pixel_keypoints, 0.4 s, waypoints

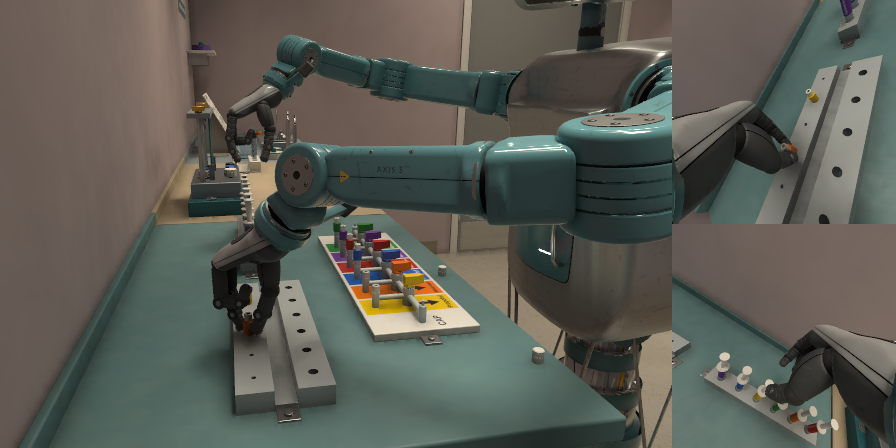R -162 -131 1018, 5 100 3, -98 5 -19, 21, tips 15 22 124, 15 72 125, 6 44 74. L -109 122 666, 0 96 26, 91 11 -39, 0, tips 16 -36 124, 16 -59 125, 6 -43 71. Base. Camera 335, 0 -96 -26

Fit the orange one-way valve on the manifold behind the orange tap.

R411302500427396500401397499t500500500i500500500m500500500 L425462519t502475490i504523490m500500496 B500500500
